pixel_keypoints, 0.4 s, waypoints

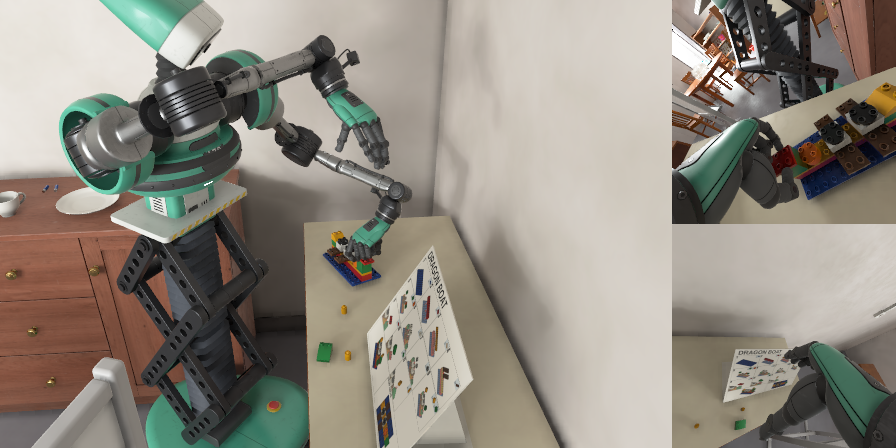R 53 -148 1217, 1 86 50, 78 30 -54, 96, tips 15 -12 123, 21 106 124, 4 106 125, -13 107 122, -28 104 102. L 80 103 1634, 3 87 49, 89 -24 39, 16, tips 18 -25 107, 17 -67 108, 6 -45 63, -10 -43 56, -22 -42 51. Base. Camera 1700, -2 -87 -50

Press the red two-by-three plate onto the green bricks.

R525311500t500500500 L527497499533549501521556498t500501500i500499500m500500500r500500500l501500500 B500500500
